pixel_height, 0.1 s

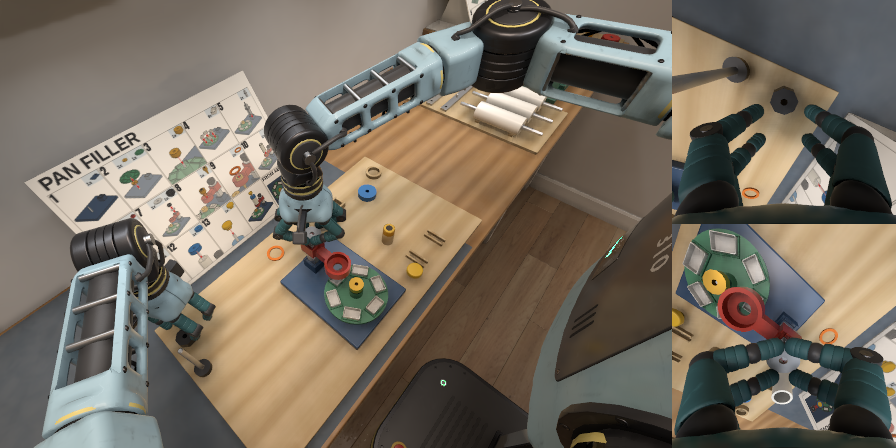R -60 490 346, 0 100 0, -100 0 3, 0, tips 19 -7 108, 19 8 108, -19 12 109, -19 -13 110. L -282 553 220, 0 100 -1, -94 0 33, 41, tips 18 29 131, 19 -29 131, -19 -29 131, -19 29 131. Base. Camera 608, -3 79 61, 100 3 0

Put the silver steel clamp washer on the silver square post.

R312238113t500501499i500498499m500495497r500505497 L185318055500500500501i500500500m500500499r500499500 B500500500
